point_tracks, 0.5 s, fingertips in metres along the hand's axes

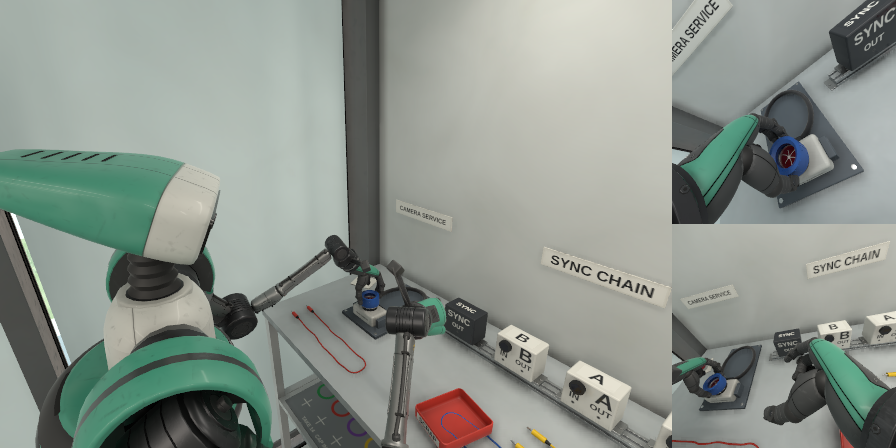R 180 210 869, -22 35 91, 95 -15 28, 52, tips 15 1 125, 15 92 125, 6 43 74, -10 40 66, -21 39 60. L 104 228 1154, 5 94 34, -80 24 -55, 52, tips 13 -13 124, 24 -80 125, 6 -79 125, -10 -41 57, -21 -40 52. Base. Camera 714, -4 -93 -36
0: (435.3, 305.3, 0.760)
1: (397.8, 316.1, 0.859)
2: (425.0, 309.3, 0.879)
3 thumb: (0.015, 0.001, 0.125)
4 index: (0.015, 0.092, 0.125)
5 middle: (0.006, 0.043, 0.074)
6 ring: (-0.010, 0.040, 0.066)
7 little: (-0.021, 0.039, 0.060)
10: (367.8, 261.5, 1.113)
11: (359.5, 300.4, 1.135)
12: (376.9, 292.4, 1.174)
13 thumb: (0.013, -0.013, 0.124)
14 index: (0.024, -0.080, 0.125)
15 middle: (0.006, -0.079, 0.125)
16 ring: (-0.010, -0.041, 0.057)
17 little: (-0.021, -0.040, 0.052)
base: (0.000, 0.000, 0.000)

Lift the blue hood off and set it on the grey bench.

0: (435.8, 305.6, 0.759)
1: (398.2, 316.4, 0.859)
2: (425.3, 309.5, 0.879)
3 thumb: (0.015, 0.001, 0.124)
5 middle: (0.006, 0.043, 0.075)
10: (368.5, 261.4, 1.109)
11: (370.9, 301.0, 1.125)
12: (367.1, 291.5, 1.177)
13 thumb: (0.018, -0.034, 0.122)
14 index: (0.023, -0.071, 0.125)
15 middle: (0.006, -0.071, 0.123)
16 ring: (-0.011, -0.043, 0.056)
17 little: (-0.021, -0.041, 0.051)
